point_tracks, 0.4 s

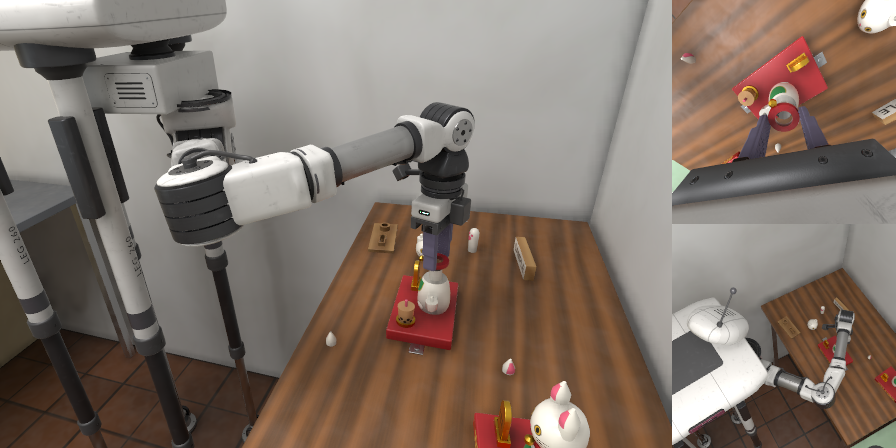R 173 55 740, 5 88 46, 61 -40 69, 41. Base. Camera 531, -4 -88 -47
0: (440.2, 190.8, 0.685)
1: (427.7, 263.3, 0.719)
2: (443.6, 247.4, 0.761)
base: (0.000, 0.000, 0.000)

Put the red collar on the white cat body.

0: (439.1, 204.9, 0.696)
1: (428.8, 273.5, 0.736)
2: (440.9, 261.0, 0.768)
